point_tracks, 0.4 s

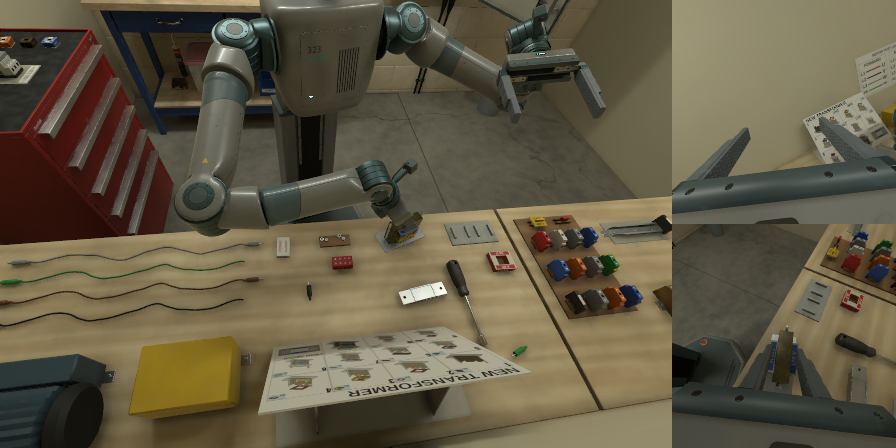R 196 -15 862, 46 28 84, 44 75 -49, 42. L 416 -212 586, -9 85 -52, -98 1 19, 128. Base. Camera 775, 6 -57 -82
0: (392.3, 203.0, 0.761)
1: (399.5, 209.3, 0.878)
2: (411.8, 226.0, 0.847)
10: (539.0, 72.9, 0.648)
11: (512.0, 113.9, 0.600)
12: (599.4, 108.0, 0.572)
base: (0.000, 0.000, 0.000)

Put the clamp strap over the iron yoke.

0: (399.2, 217.4, 0.692)
1: (408.2, 222.9, 0.806)
2: (420.6, 242.2, 0.774)
10: (538.9, 72.8, 0.648)
11: (512.0, 113.8, 0.600)
12: (599.3, 107.8, 0.572)
